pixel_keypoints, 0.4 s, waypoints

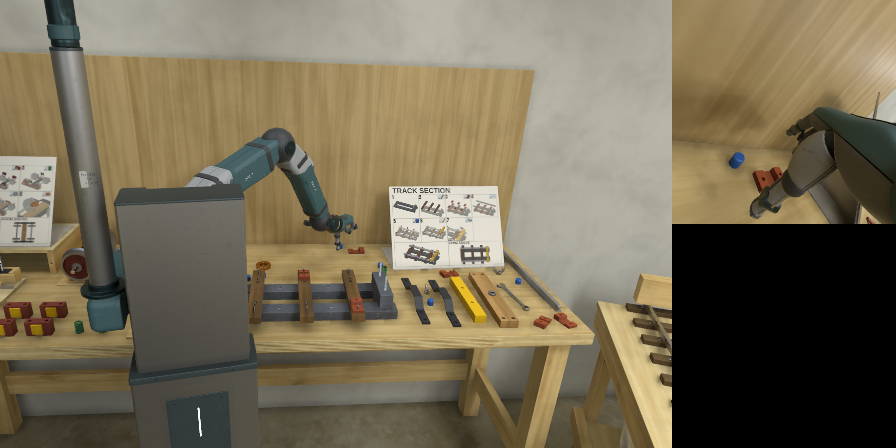R 42 48 1813, 18 68 71, 59 -66 47, 72, tips 15 -12 123, 15 105 124, 6 44 75. Base. Camera 781, 4 -93 -37

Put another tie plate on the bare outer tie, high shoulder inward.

R505483506508526504516509499t500522502i500481502m500500500 B500500500
